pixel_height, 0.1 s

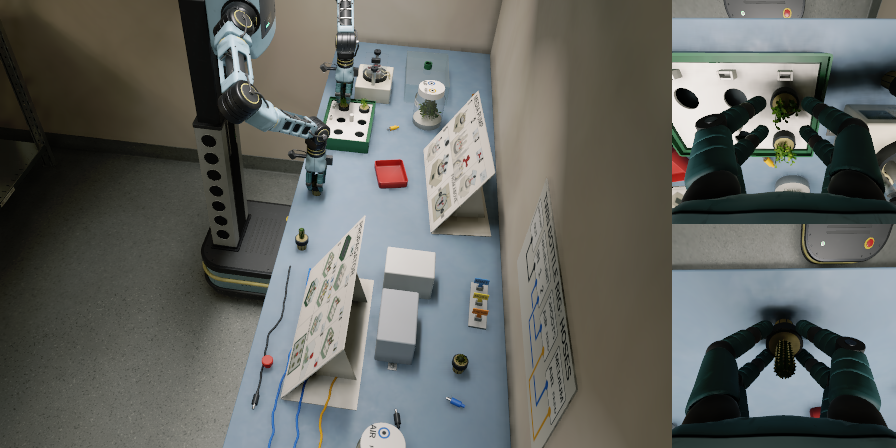R -33 1380 1541, 0 100 1, 15 -1 99, 23, tips 19 -19 131, 19 20 131, -19 21 131, -19 -19 131. L 62 1325 1972, 1 100 -1, 15 0 99, 36, tips 18 26 131, 19 -26 131, -19 -26 131, -19 26 131. Base. Camera 1425, 2 71 70, 100 -2 0

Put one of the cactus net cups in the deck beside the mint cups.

R315183044500500500482t500509496i500486495m500486495r500515495 L344085135500500500500t500500500i500500500m500500500r500499500 B500500500
